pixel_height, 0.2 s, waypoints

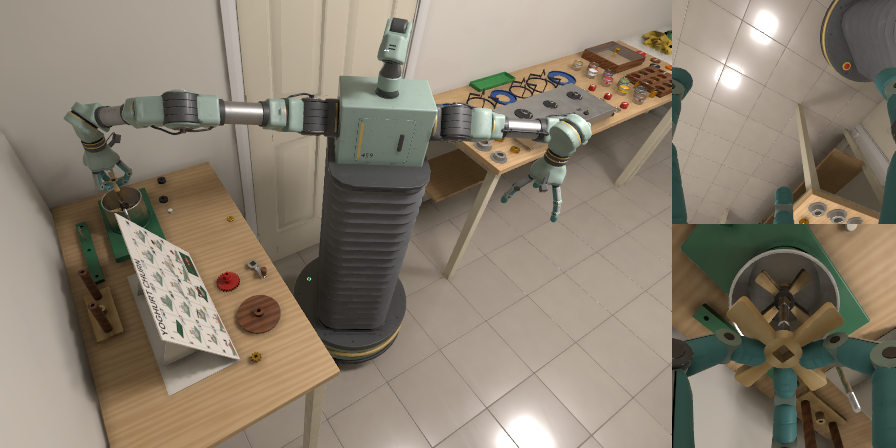R -618 920 962, 0 100 0, 76 0 -65, 15, tips 0 -22 132, 16 11 132, -5 4 132. L 641 826 898, 0 100 -1, -100 0 -3, 142, tips 0 82 147, 71 -41 147, -71 -41 147. Base. Camera 1113, 5 73 68, 100 -7 0

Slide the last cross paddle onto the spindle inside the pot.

R114190170500500500485t500505497i493494495m504500498 L531199286 B500500500
